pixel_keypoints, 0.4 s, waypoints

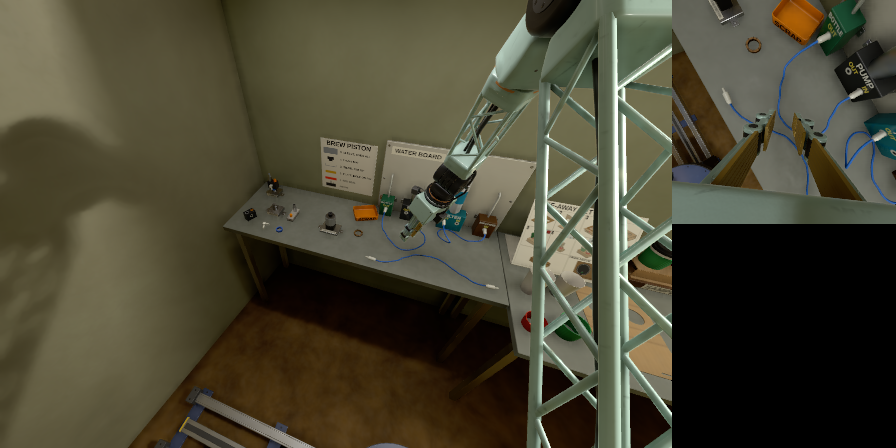R 296 39 1004, -14 53 84, 83 -40 39, 35. Base. Camera 1588, 0 -72 -69

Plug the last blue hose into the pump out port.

R559504492544536478549523491 B500500500
